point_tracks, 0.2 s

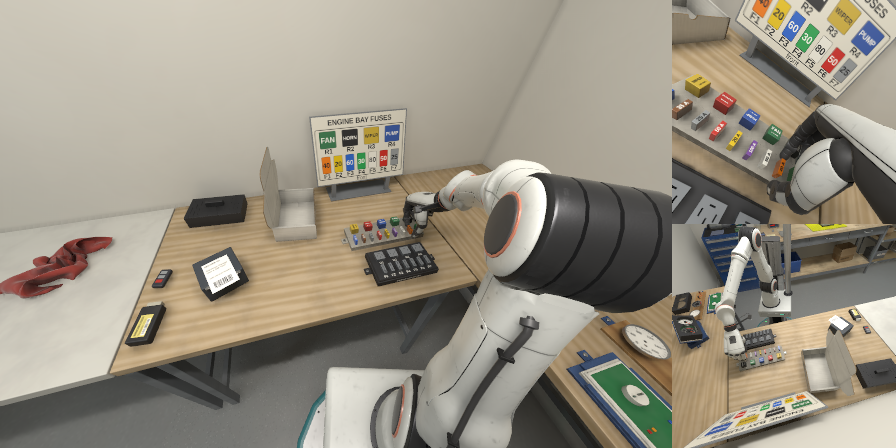R 282 14 841, 0 72 69, -22 -68 71, 21, tips 21 37 177, 21 97 178, 9 62 105, -14 57 94, -30 55 85. Base. Camera 641, 0 -72 -69
0: (418.4, 201.6, 0.758)
1: (412.7, 230.7, 0.827)
2: (407.7, 223.1, 0.856)
3: (0.021, 0.037, 0.177)
4: (0.021, 0.097, 0.178)
5: (0.009, 0.062, 0.105)
6: (-0.014, 0.057, 0.094)
7: (-0.030, 0.055, 0.085)
base: (0.000, 0.000, 0.000)

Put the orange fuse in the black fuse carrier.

0: (418.4, 201.6, 0.758)
1: (412.2, 229.9, 0.830)
2: (408.2, 223.8, 0.853)
3: (0.021, 0.044, 0.177)
4: (0.021, 0.093, 0.178)
